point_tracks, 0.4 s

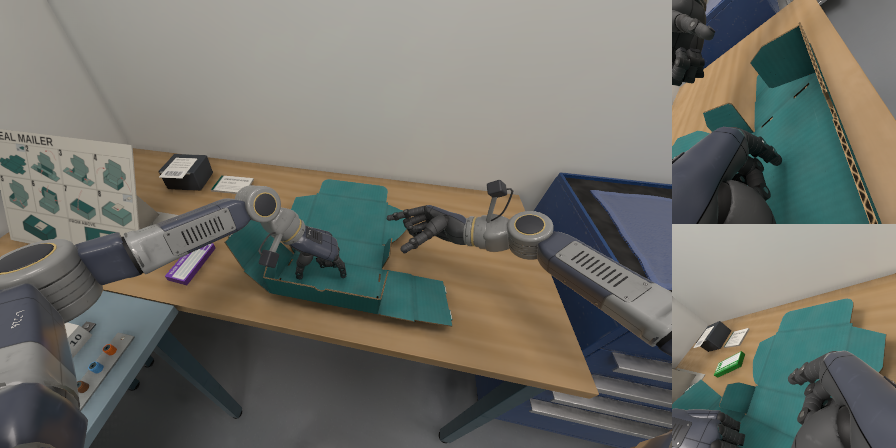R 136 16 607, -94 33 12, -9 -55 83, 71, tips 15 -12 123, 15 105 124, 6 43 74, -10 40 66, -21 39 60. L -34 118 652, -1 71 70, -100 2 -4, 60, tips 14 4 124, 15 -98 125, 6 -44 74, -10 -41 66, -22 -40 59. Base. Camera 586, 0 -71 -70
0: (451.5, 211.7, 0.593)
1: (403.3, 242.9, 0.569)
2: (391.8, 219.0, 0.646)
3: (0.015, -0.012, 0.123)
4: (0.015, 0.105, 0.124)
5: (0.006, 0.043, 0.074)
6: (-0.010, 0.040, 0.066)
7: (-0.021, 0.039, 0.060)
10: (319.3, 238.9, 0.568)
11: (303.5, 274.0, 0.651)
12: (337.7, 273.1, 0.654)
13: (0.014, 0.004, 0.124)
14: (0.015, -0.098, 0.125)
15: (0.006, -0.044, 0.074)
16: (-0.010, -0.041, 0.066)
17: (-0.022, -0.040, 0.059)
base: (0.000, 0.000, 0.000)

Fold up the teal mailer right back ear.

0: (451.8, 211.8, 0.593)
1: (403.6, 243.0, 0.569)
2: (392.1, 219.1, 0.645)
5: (0.006, 0.044, 0.074)
6: (-0.010, 0.041, 0.065)
10: (319.7, 239.0, 0.568)
11: (303.8, 274.0, 0.651)
12: (337.8, 273.2, 0.654)
14: (0.015, -0.097, 0.126)
16: (-0.010, -0.041, 0.065)
17: (-0.021, -0.040, 0.059)
base: (0.000, 0.047, -0.095)
